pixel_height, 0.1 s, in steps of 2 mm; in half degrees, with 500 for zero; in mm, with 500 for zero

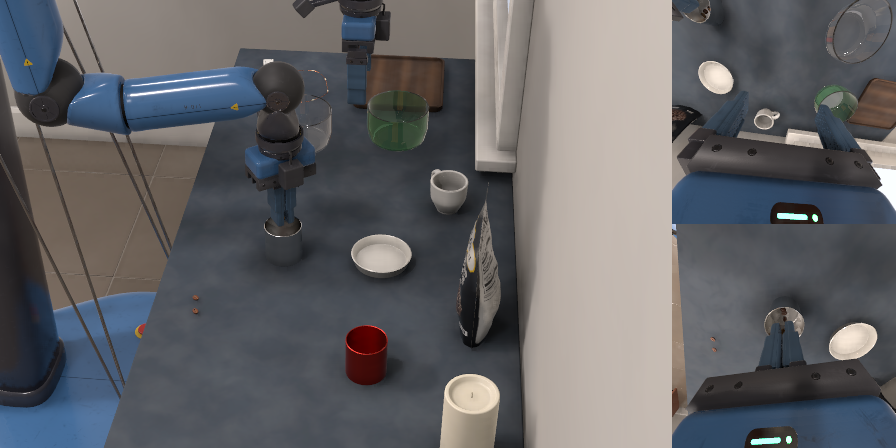R -83 1039 1367, 0 100 0, 88 0 47, 6. L 36 905 1543, 0 100 0, 10 0 100, 94. Camera 1882, 0 61 79, 100 0 0

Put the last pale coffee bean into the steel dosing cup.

R282218417500500500494 L359078489
